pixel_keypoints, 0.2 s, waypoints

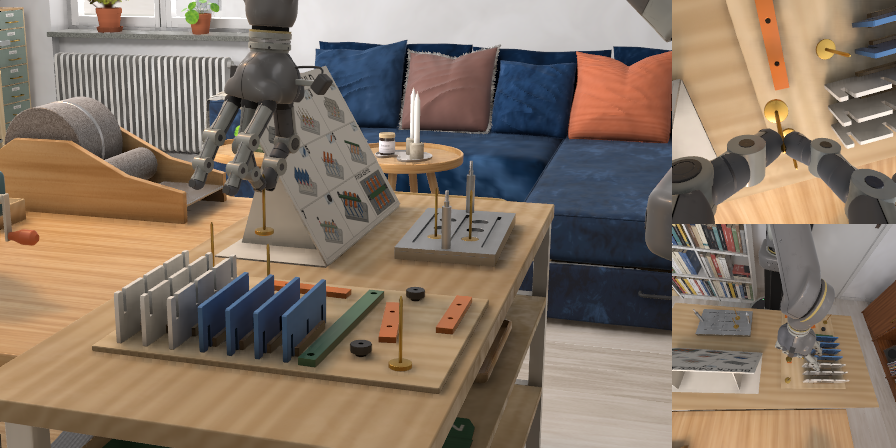R -104 -69 1492, -6 98 18, -57 11 -81, 0, tips 0 -13 175, 30 104 172, 0 9 177, -30 104 172. Camera 1264, -1 -97 -26

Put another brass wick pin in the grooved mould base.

R456284520457407519449408519t500510496i500493503m500485493r500493503
